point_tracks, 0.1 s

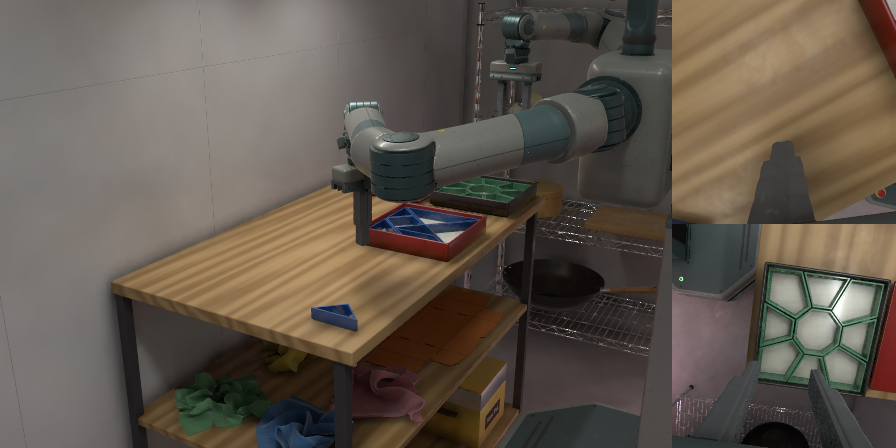R 487 -278 2046, 1 95 32, -84 -16 52, 52. L 57 32 1588, 1 94 33, 81 -20 55, 0. Base. Camera 637, -1 -95 -33
0: (514.2, 78.2, 2.008)
1: (524.2, 123.4, 2.028)
2: (498.9, 121.0, 2.065)
10: (361.8, 183.9, 1.548)
11: (365.3, 236.8, 1.593)
12: (357.9, 238.8, 1.582)
base: (0.000, 0.000, 0.000)

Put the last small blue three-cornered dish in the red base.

10: (355.0, 194.9, 1.484)
11: (358.5, 249.7, 1.530)
12: (351.6, 252.2, 1.517)
